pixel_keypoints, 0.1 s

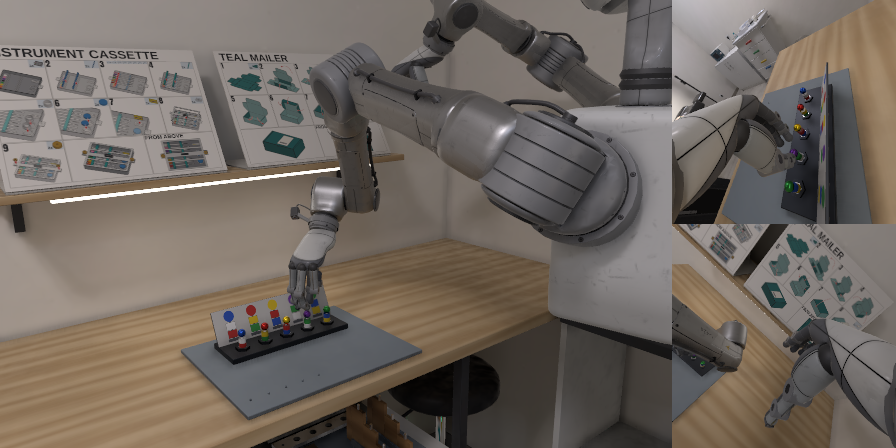R 152 -229 1162, 2 97 23, -73 -14 67, 104, tips 9 -10 133, 25 112 135, 7 113 135, -11 113 131. L -61 158 1141, 2 97 22, 37 -21 90, 18, tips 16 -33 134, 26 -68 136, 7 -68 135, -11 -43 71. Base. Camera 497, -2 -97 -23

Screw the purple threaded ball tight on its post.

R571250500t500500500 L469530500474608498467616502t500500500m500500500r500500500 B500500500
